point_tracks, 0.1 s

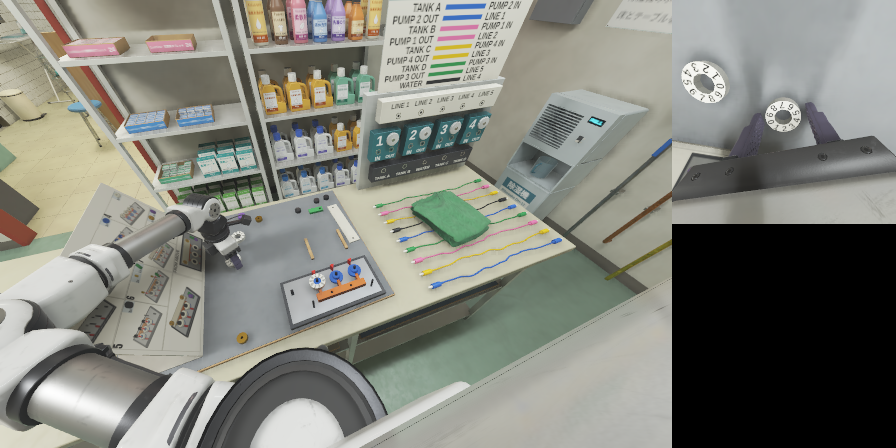R -331 113 717, 0 68 73, 74 50 -46, 59. Base. Camera 629, 0 -68 -73
0: (217.4, 234.0, 0.629)
1: (225.5, 251.4, 0.735)
2: (238.3, 265.3, 0.699)
base: (0.000, 0.000, 0.000)

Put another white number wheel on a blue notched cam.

0: (217.4, 234.1, 0.630)
1: (227.3, 253.4, 0.730)
2: (236.4, 263.3, 0.705)
